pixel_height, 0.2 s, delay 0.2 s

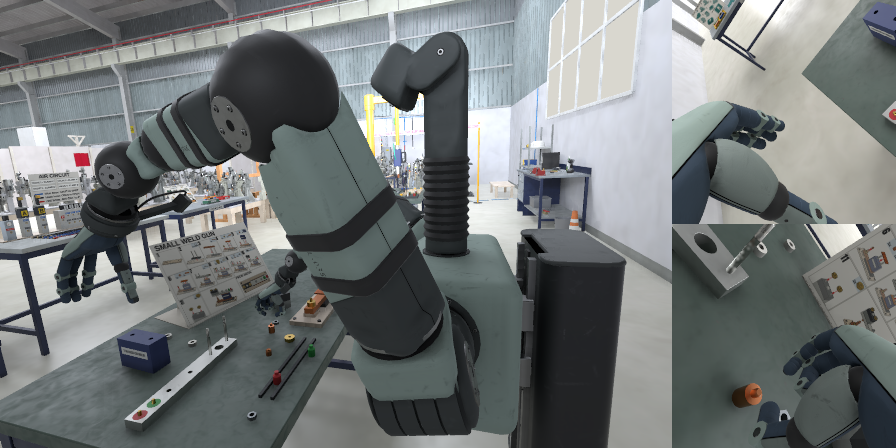R -225 467 991, 0 100 0, -95 0 31, 18, tips 14 18 90, 14 60 91, 5 36 62, -8 33 56. L -346 178 482, 0 100 0, 95 0 -32, 81, tips 13 10 103, 18 -89 104, 3 -89 105, -11 -90 102. Base. Camera 518, -1 19 98, 100 6 0

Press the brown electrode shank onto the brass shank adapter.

R271326017499500501501t500499500i500500500m500500500r500500500 L106293340
